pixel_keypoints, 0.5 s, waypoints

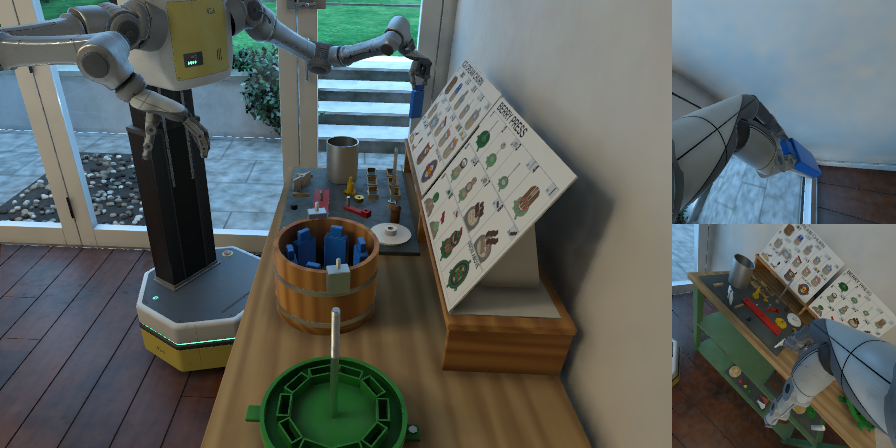R -359 -163 1087, -2 87 49, 97 -9 20, 104, tips 9 -10 133, 25 112 135, 6 113 135, -11 113 131. L 320 -532 1876, -2 87 50, -88 22 -42, 11, tips 15 -31 134, 17 -68 136, 7 -49 67, -11 -46 60. Base. Camera 1463, 2 -87 -50

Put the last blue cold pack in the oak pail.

R331311498311394499368389499t500500500i500500500m500500500r500500500 L585245499579293500584292498t501487497i501512497m500500500r500501501 B537415539
